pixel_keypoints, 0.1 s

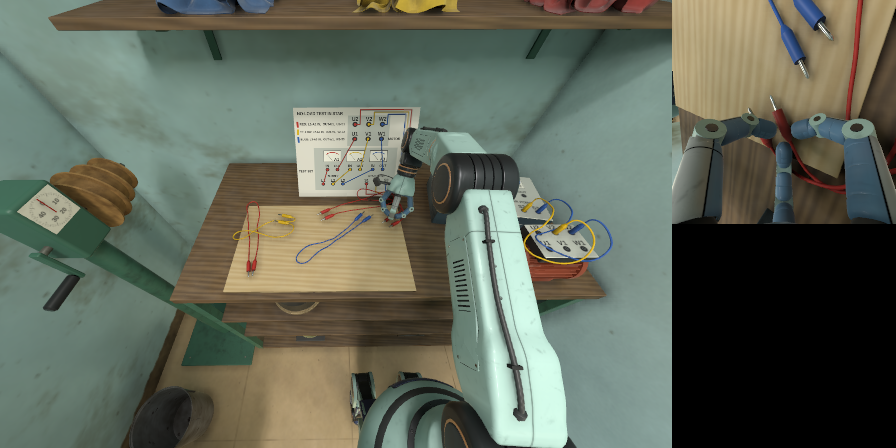R 192 -22 776, -20 89 40, 35 -32 88, 19, tips 0 -17 133, 15 9 132, -15 9 132. Base. Camera 1521, 0 -60 -80

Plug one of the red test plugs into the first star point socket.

R565439499552492494555487505t500500500i500500500m499500500 B500500500
